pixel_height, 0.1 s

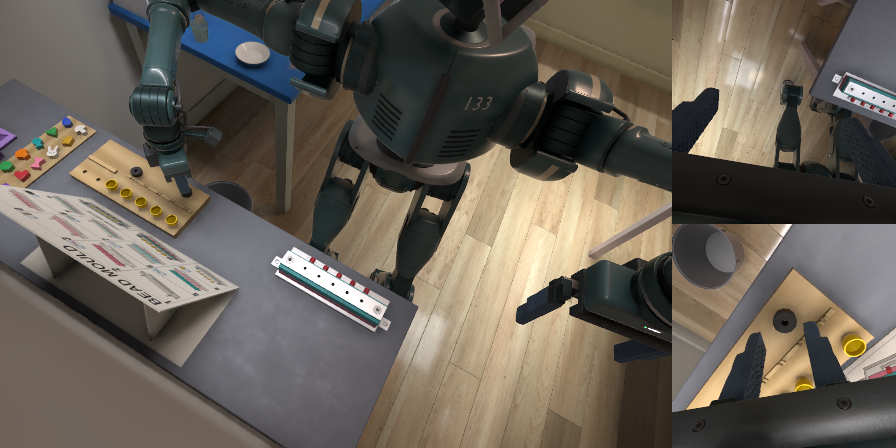R -240 701 481, -1 100 0, 38 1 -93, 35. L 337 414 109, 1 100 0, -94 1 35, 110. Base. Camera 773, 11 86 49, 99 -13 0

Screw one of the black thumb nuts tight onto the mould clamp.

R182184055500482500500 L574332359 B500500500
